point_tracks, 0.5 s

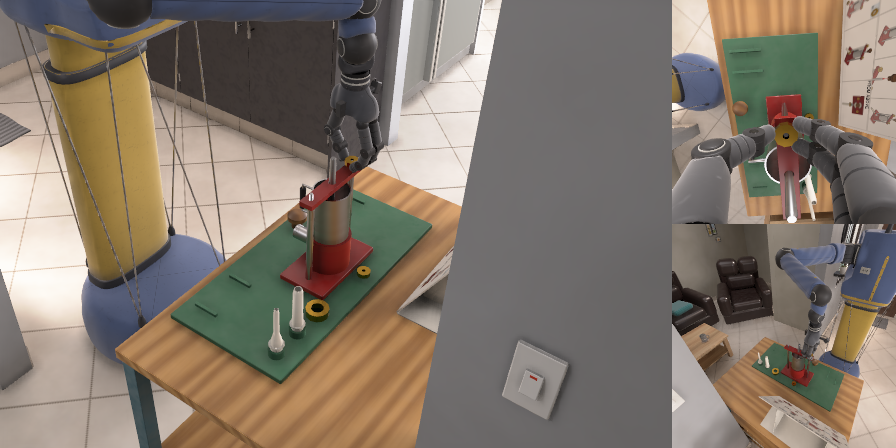R 34 -145 1601, -3 77 63, 74 44 -50, 21, tips 0 -22 176, 15 21 178, -15 21 177. Base. Camera 2030, 5 -78 -63
0: (352.9, 107.8, 1.525)
1: (343.5, 152.3, 1.611)
2: (357.6, 159.7, 1.591)
3: (0.000, -0.022, 0.176)
4: (0.015, 0.021, 0.178)
5: (-0.015, 0.021, 0.177)
base: (0.000, 0.000, 0.000)

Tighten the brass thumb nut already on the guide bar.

0: (353.0, 107.5, 1.523)
1: (339.0, 153.2, 1.606)
2: (362.1, 158.1, 1.594)
3: (0.000, -0.029, 0.176)
4: (0.015, 0.027, 0.178)
5: (-0.015, 0.028, 0.178)
